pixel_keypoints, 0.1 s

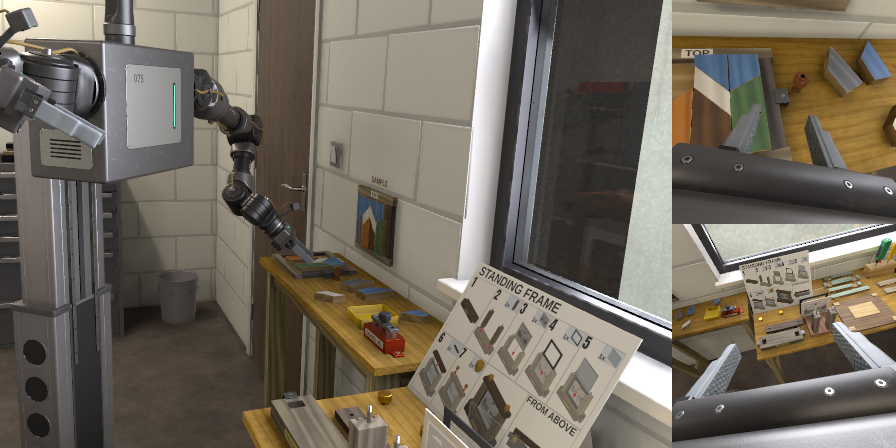R -316 -115 819, 81 48 34, 30 15 -94, 110. L -81 98 1872, 72 67 19, 5 22 -97, 53. Base. Camera 558, 5 -98 -21

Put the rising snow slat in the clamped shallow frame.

R166291500 L446514477475562468479552469 B500500500
